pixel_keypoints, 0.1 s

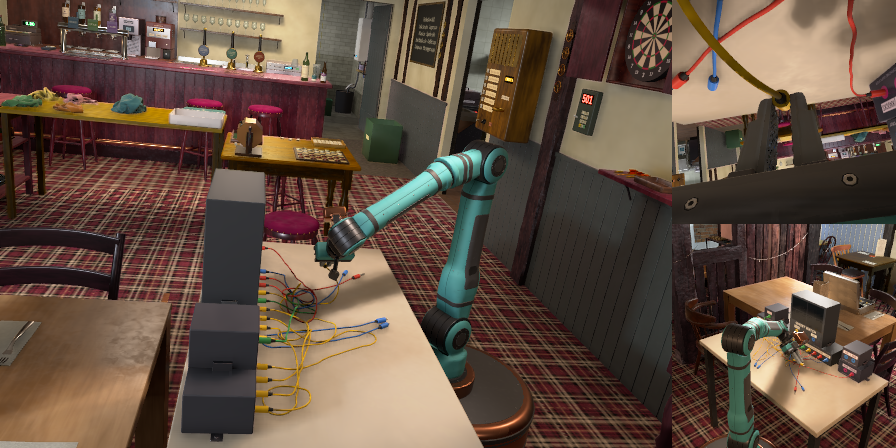R -32 118 1758, -27 38 88, -96 -2 -29, 12. Camera 767, 12 -94 -32

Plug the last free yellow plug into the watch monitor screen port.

R499538477485558474479559473
